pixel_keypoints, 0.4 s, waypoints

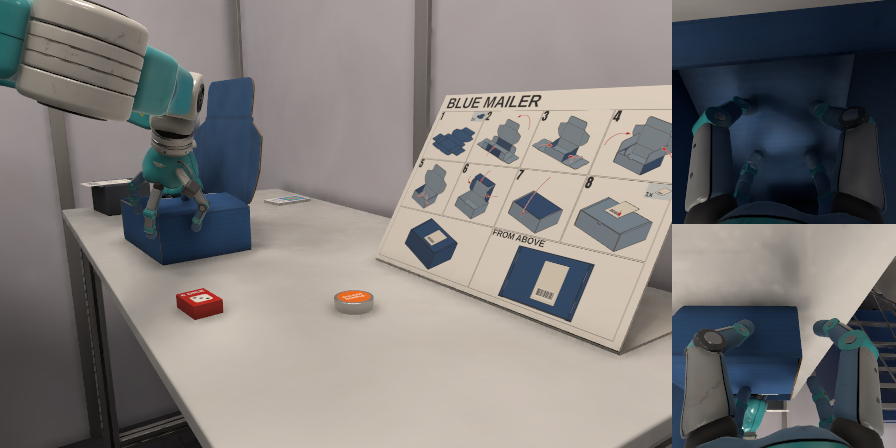R -277 -13 868, -23 81 54, -95 -30 5, 85, tips 0 -50 123, 49 0 123, 0 49 123, -68 0 120. L -298 16 1038, 2 98 21, 24 -21 95, 75, tips 0 44 123, 45 0 123, 0 -45 123, -44 0 123. Base. Camera 244, -2 -98 -21

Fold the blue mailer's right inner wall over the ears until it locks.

R333394525362506509301483514t500500500i501500499m500501500r507500502 L342428500359510499335527505t500500500i501500500m500501501r499500500 B500500500
